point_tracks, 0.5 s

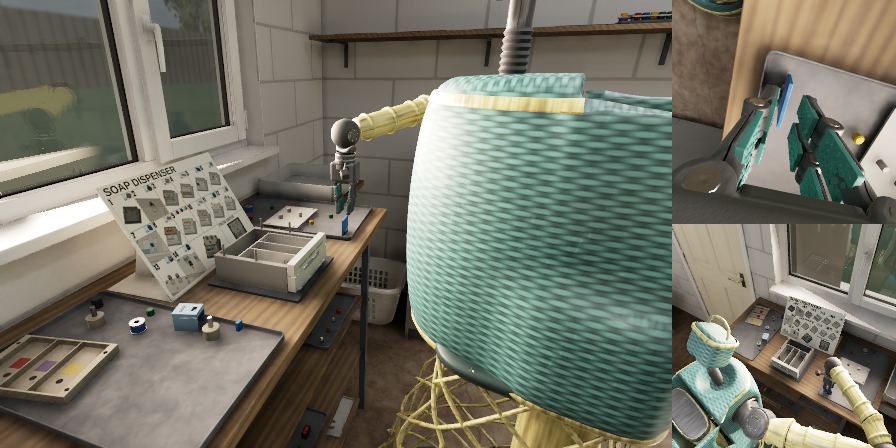R 29 -54 1232, 0 93 37, -94 -12 31, 21. Base. Camera 1397, -1 -93 -37
0: (344.3, 169.2, 1.187)
1: (350.3, 206.7, 1.226)
2: (338.0, 205.3, 1.238)
base: (0.000, 0.000, 0.000)

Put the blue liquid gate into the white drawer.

0: (343.8, 180.3, 1.202)
1: (348.8, 216.9, 1.241)
2: (338.5, 215.8, 1.251)
